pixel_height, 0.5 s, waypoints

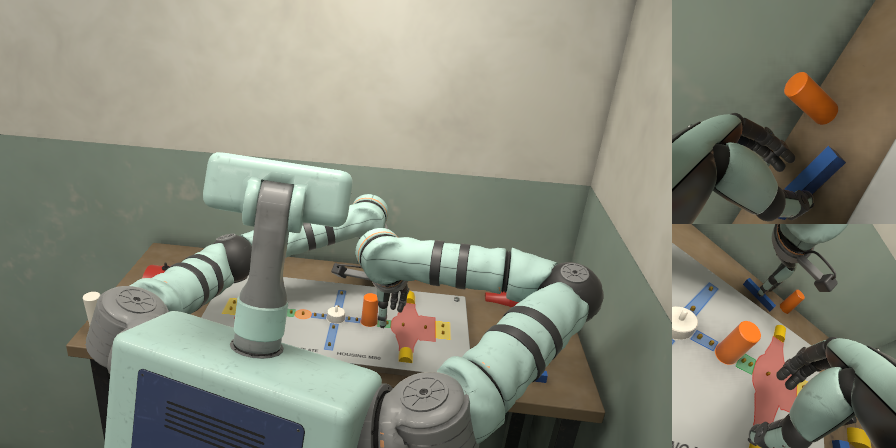R 128 668 956, 0 100 0, 46 0 89, 48, tips 13 9 105, 18 69 105, 4 69 105. L 137 729 1214, -1 100 0, -40 0 -92, 31, tips 13 -17 105, 18 -60 106, 4 -61 105. Base. Camera 760, 2 45 89, 100 -4 0

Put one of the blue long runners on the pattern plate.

R389312092t500500500i500501500m500500500 L382275014500501500482t500492500i500511500m500510500 B501500500
